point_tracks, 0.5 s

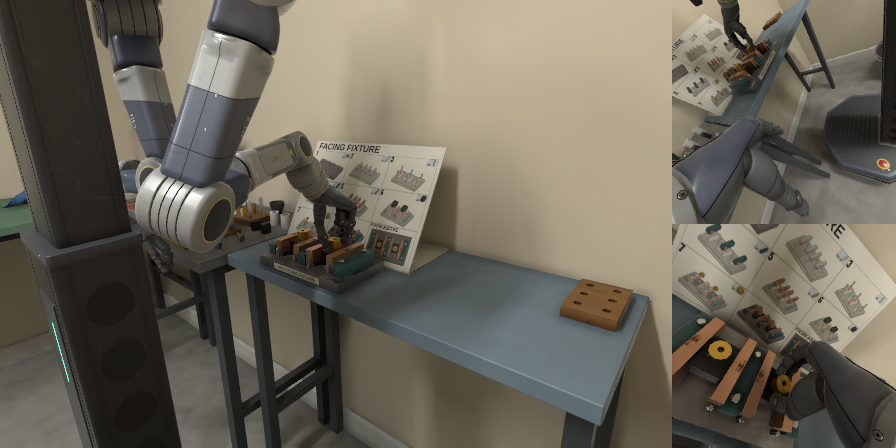R -6 35 908, 3 96 29, 74 -22 64, 28, tips 16 25 125, 24 68 125, 6 69 126, -10 43 56, -22 42 51. L -464 106 961, 4 95 30, -100 4 1, 96, tips 15 12 123, 21 -106 124, 4 -106 125, -13 -107 122, -28 -104 102. Base. Camera 1203, -4 -95 -30
0: (330.6, 186.0, 0.873)
1: (324.3, 241.2, 0.893)
2: (340.3, 236.0, 0.923)
3: (0.016, 0.025, 0.125)
4: (0.024, 0.068, 0.125)
5: (0.006, 0.069, 0.126)
6: (-0.010, 0.043, 0.056)
7: (-0.022, 0.042, 0.051)
10: (129.9, 219.4, 0.926)
11: (115.4, 268.7, 0.962)
12: (164.0, 266.6, 0.961)
13: (0.015, 0.012, 0.123)
14: (0.021, -0.106, 0.124)
15: (0.004, -0.106, 0.125)
16: (-0.013, -0.107, 0.122)
17: (-0.028, -0.104, 0.102)
base: (0.000, 0.000, 0.000)

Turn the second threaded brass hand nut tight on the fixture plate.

0: (330.3, 185.6, 0.871)
1: (333.7, 242.0, 0.881)
2: (331.5, 234.8, 0.930)
3: (0.016, 0.023, 0.125)
4: (0.024, 0.069, 0.125)
5: (0.006, 0.069, 0.125)
6: (-0.010, 0.040, 0.061)
7: (-0.021, 0.039, 0.055)
10: (130.0, 219.3, 0.926)
11: (115.4, 268.6, 0.962)
12: (164.1, 266.6, 0.961)
